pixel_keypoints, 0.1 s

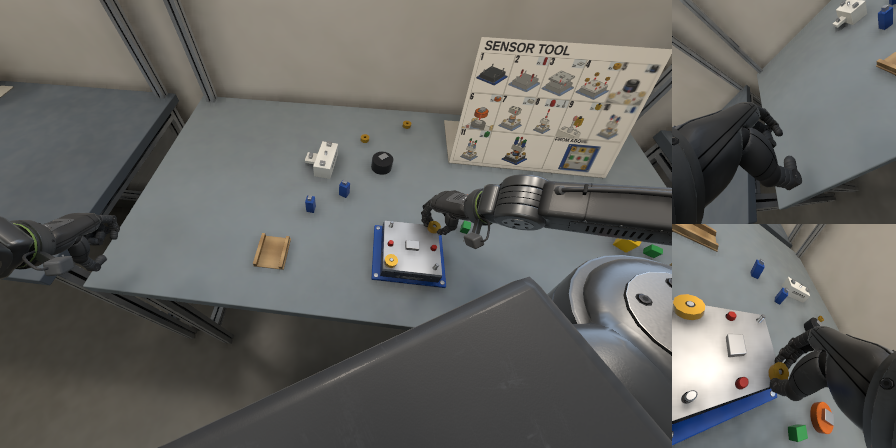R 216 5 613, 0 54 84, -60 -67 44, 19, tips 12 24 104, 20 55 105, 6 56 105, -8 33 53, -17 33 48. L -407 46 507, 0 54 84, -1 84 -54, 20, tips 14 -17 90, 14 -62 92, 5 -36 62, -9 -34 55, -18 -32 50. Base. Head -23 57. Camera 584, 0 -54 -84

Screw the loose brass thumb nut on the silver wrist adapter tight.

R617448498601507504594495494t503518494i498489497m499490496r500500498l500500499 L220479500270553497281520503t500501501i501500500m500500500r500500500l501500499 B500500500
